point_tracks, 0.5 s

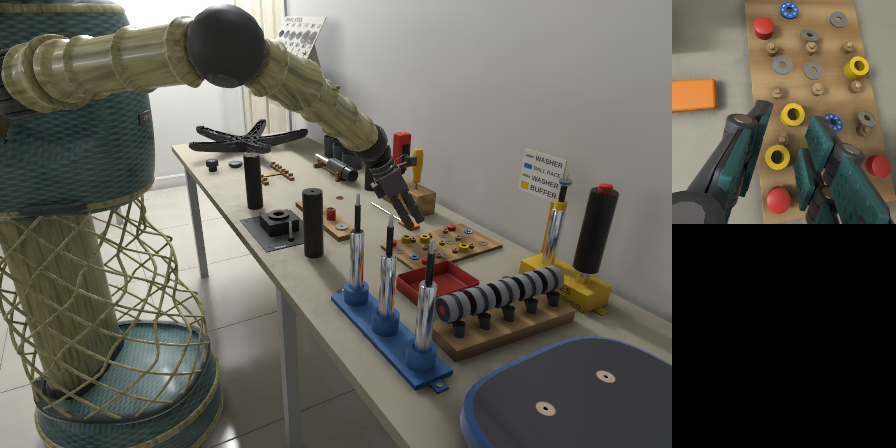R 194 -21 1197, 50 76 42, 13 41 -90, 31. Base. Camera 561, 0 -91 -42
0: (388.9, 178.0, 1.147)
1: (407.0, 211.2, 1.220)
2: (412.4, 219.1, 1.174)
base: (0.000, 0.000, 0.000)

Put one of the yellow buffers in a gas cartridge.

0: (388.5, 189.7, 1.156)
1: (406.4, 222.1, 1.229)
2: (411.8, 230.3, 1.183)
